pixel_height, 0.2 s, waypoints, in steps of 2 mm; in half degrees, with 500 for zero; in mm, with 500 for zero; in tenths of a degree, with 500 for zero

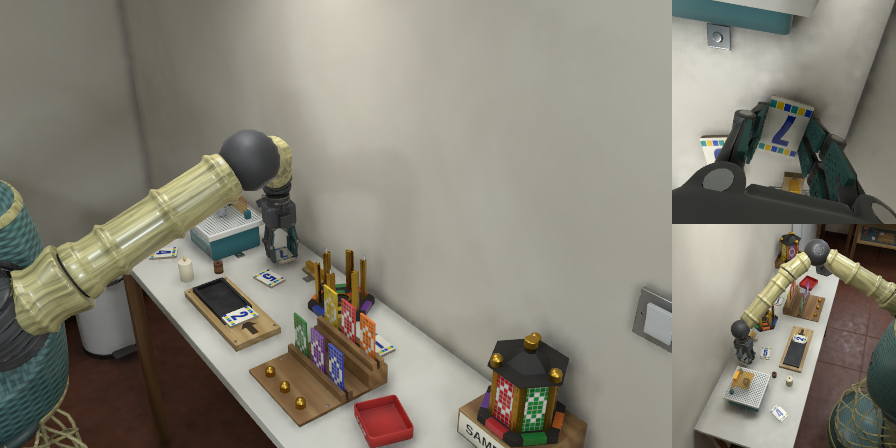R -171 960 1645, 0 100 0, 89 0 45, 49. Base. Camera 1789, -1 47 88, 100 2 0

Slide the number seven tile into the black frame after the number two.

R279242430500493500492 B500500500
